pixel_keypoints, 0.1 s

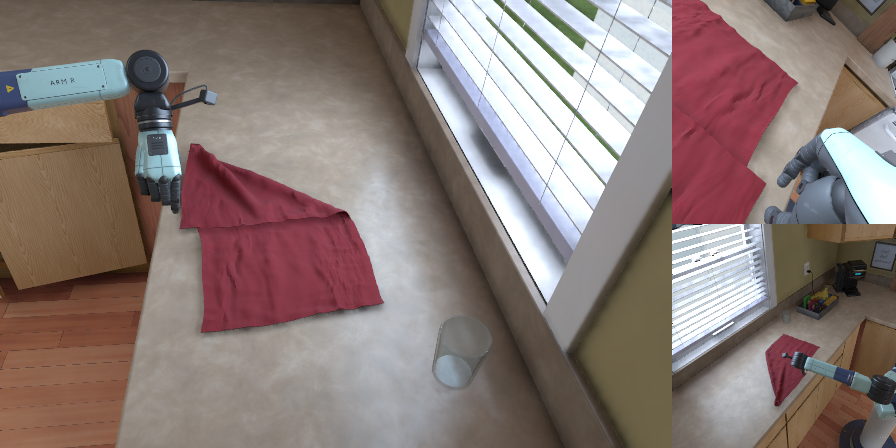R -308 -43 1014, -6 76 65, 25 64 -72, 11, tips 15 28 124, 15 64 125, 6 43 74, -10 40 66, -22 39 60. Camera 1614, 7 -76 -65

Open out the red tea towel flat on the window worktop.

R330388499339460499339475499t500500500i500501500m500500501r500500501l501500501
